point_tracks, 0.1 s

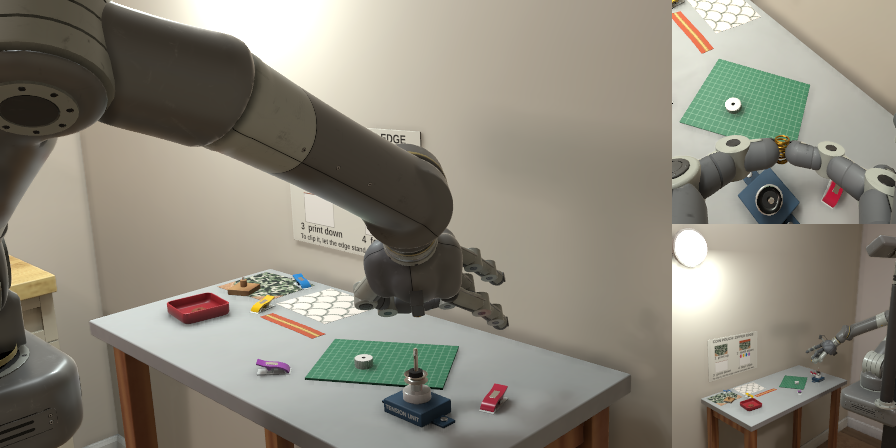R 106 105 1041, 14 48 87, 99 -11 -9, 4, tips 0 -16 158, 30 104 172, 0 11 161, -30 100 174. Base. Camera 476, -6 -97 -23
0: (412.2, 264.0, 0.937)
1: (407.8, 305.7, 1.042)
2: (426.7, 303.7, 1.040)
3: (0.000, -0.016, 0.158)
4: (0.030, 0.104, 0.172)
5: (0.000, 0.011, 0.161)
6: (-0.030, 0.100, 0.174)
base: (0.000, 0.000, 0.000)

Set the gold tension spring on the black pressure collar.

0: (410.7, 285.0, 0.916)
1: (408.8, 310.0, 1.029)
2: (424.6, 308.8, 1.026)
3: (0.000, -0.013, 0.157)
5: (0.000, 0.007, 0.158)
